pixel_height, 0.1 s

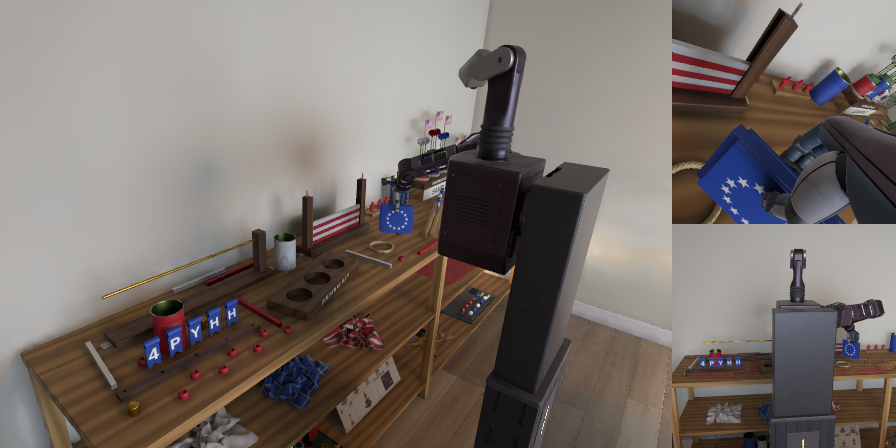R 242 533 1518, 0 100 0, -1 0 100, 16, tips 13 25 104, 17 54 105, 4 53 105, -10 52 102, -23 51 92. Base. Camera 701, 1 37 93, 100 -3 0

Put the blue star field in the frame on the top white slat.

R392206180500482500485t499522491i500486495m500494498r500496499l500500500 B500500500
